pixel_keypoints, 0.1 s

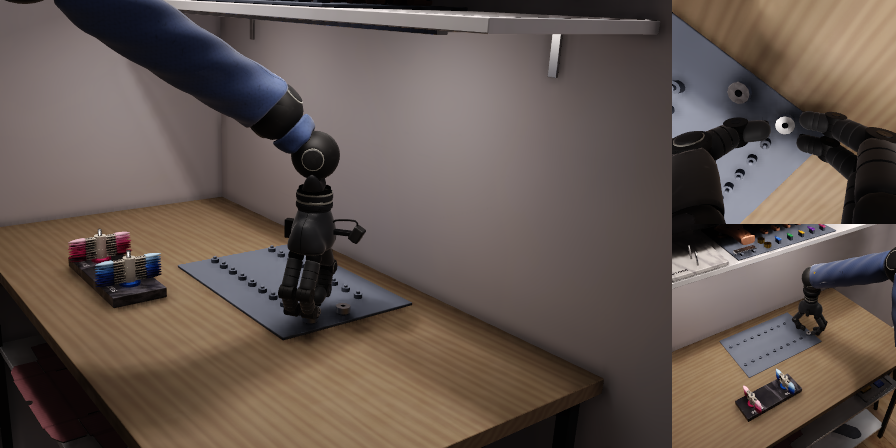R -41 143 1264, -3 96 29, -34 26 -90, 31, tips 0 -27 158, 15 26 160, -15 26 160. Base. Camera 534, 3 -96 -29

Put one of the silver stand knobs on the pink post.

R477528501481620501470636501t500500500i500500500m500500500 B500500500
